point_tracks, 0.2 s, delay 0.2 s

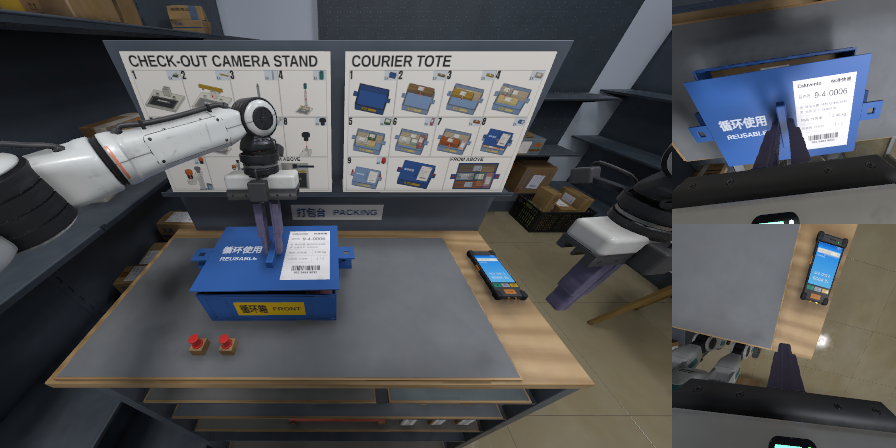R 383 131 384, 0 79 62, 100 -6 8, 0. L -139 51 496, 0 90 44, 100 -1 1, 15. Base. Head 0 38. Camera 506, 0 -79 -62
0: (612.2, 249.6, 0.310)
1: (553.2, 300.0, 0.383)
2: (563.9, 298.9, 0.385)
10: (264.6, 194.4, 0.443)
11: (280.3, 246.0, 0.496)
12: (264.2, 246.2, 0.496)
base: (0.000, 0.000, 0.000)
head: (0.001, 0.665)

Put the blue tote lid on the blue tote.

0: (612.1, 249.7, 0.310)
1: (553.2, 300.1, 0.383)
2: (563.9, 299.1, 0.385)
10: (263.0, 196.0, 0.447)
11: (275.0, 247.3, 0.499)
12: (266.1, 247.3, 0.499)
